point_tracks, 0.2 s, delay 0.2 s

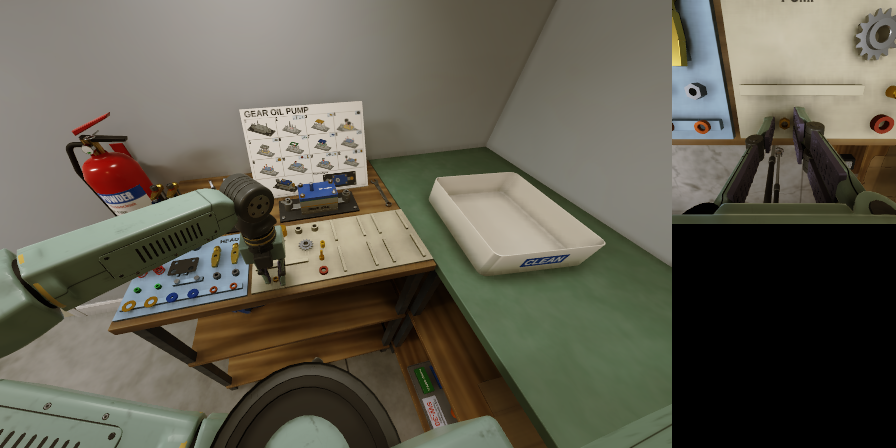R -154 130 560, 0 71 70, 98 -15 15, 24. Camera 512, 0 -71 -70
0: (262.5, 243.9, 0.475)
1: (264.4, 276.6, 0.556)
2: (282.2, 273.4, 0.563)

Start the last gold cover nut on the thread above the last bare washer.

0: (262.7, 244.2, 0.476)
1: (268.1, 276.1, 0.558)
2: (278.9, 274.2, 0.562)
